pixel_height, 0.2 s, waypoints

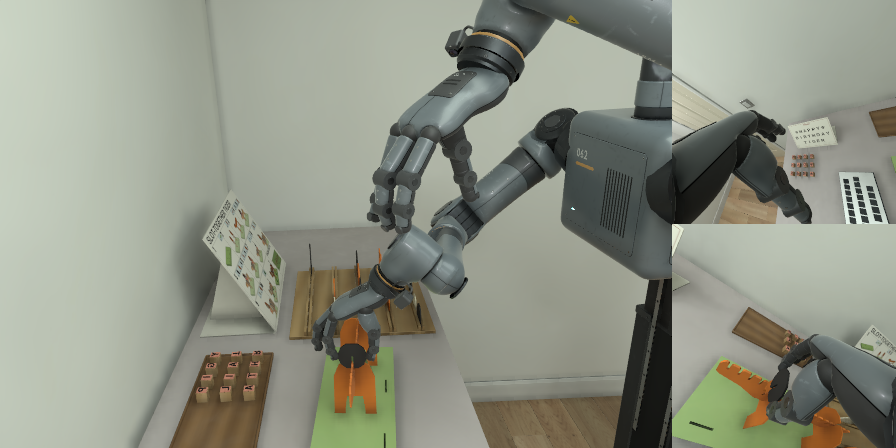R 6 534 804, 1 100 2, -97 0 24, 64, tips 17 15 124, 26 78 125, 6 113 124, -18 107 119. L 89 168 524, 0 100 0, 86 0 52, 96, tips 17 13 122, 29 -106 123, 6 -107 125, -18 -107 121. Base. Camera 701, -2 34 94, 100 4 0

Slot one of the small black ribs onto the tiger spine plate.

R352352164499501500485t500503500i500497500m500500500r500500500 L427200533 B500500500
